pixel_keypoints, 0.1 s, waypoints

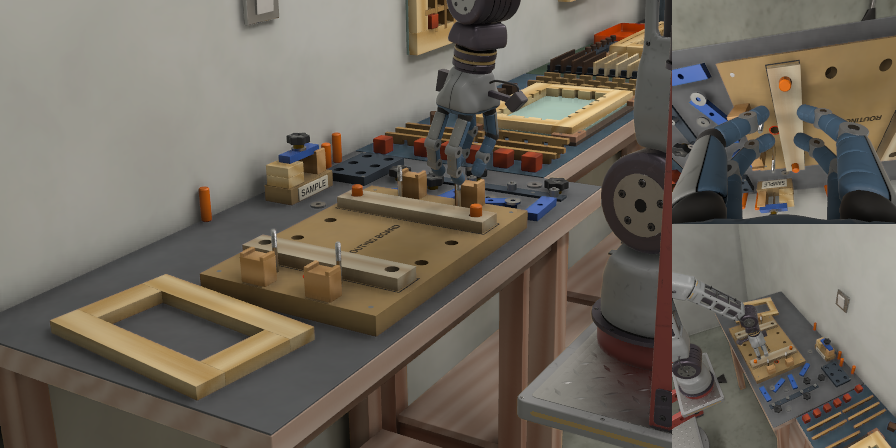R 177 -82 1525, -9 91 41, -65 26 -72, 30, tips 18 -23 146, 18 22 146, -18 19 146, -18 -19 146. Base. Camera 531, -5 -94 -34

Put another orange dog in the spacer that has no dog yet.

R610276537610391529584393540t500501500i500500500m500503501r500497501 B500500500
